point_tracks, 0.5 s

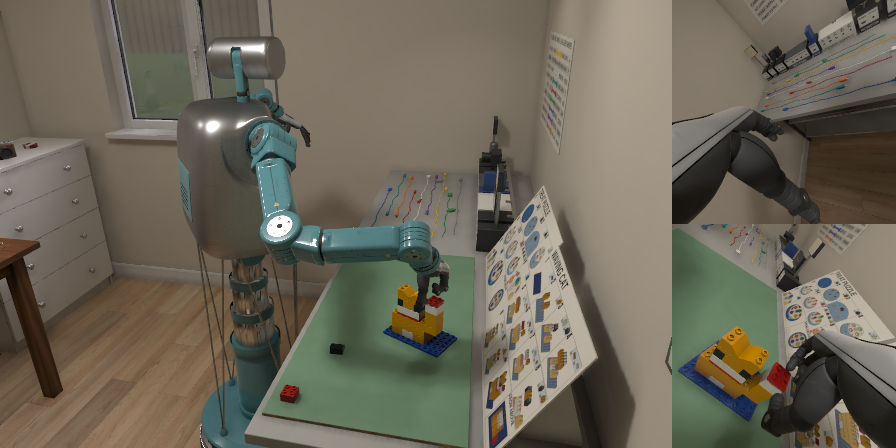R 223 180 1194, 2 92 40, 68 -30 67, 24, tips 16 20 106, 16 74 108, 6 43 72. L -168 -315 2073, 3 92 39, -91 19 -38, 96, tips 15 12 123, 21 -106 124, 4 -106 125. Base. Camera 781, -3 -92 -39
0: (433.6, 254.1, 1.146)
1: (425.4, 304.0, 1.180)
2: (435.8, 296.4, 1.209)
3: (0.016, 0.020, 0.106)
4: (0.016, 0.074, 0.108)
5: (0.006, 0.043, 0.072)
10: (291.6, 115.2, 2.026)
11: (280.0, 146.9, 2.051)
12: (306.8, 143.0, 2.095)
13: (0.015, 0.012, 0.123)
14: (0.021, -0.106, 0.124)
15: (0.004, -0.106, 0.125)
base: (0.000, 0.000, 0.000)

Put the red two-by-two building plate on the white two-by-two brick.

0: (430.8, 263.1, 1.149)
1: (423.0, 313.1, 1.180)
2: (433.3, 305.3, 1.210)
3: (0.017, 0.020, 0.106)
4: (0.016, 0.074, 0.107)
5: (0.006, 0.044, 0.074)
10: (291.6, 115.2, 2.027)
11: (280.0, 146.9, 2.051)
12: (306.9, 143.1, 2.095)
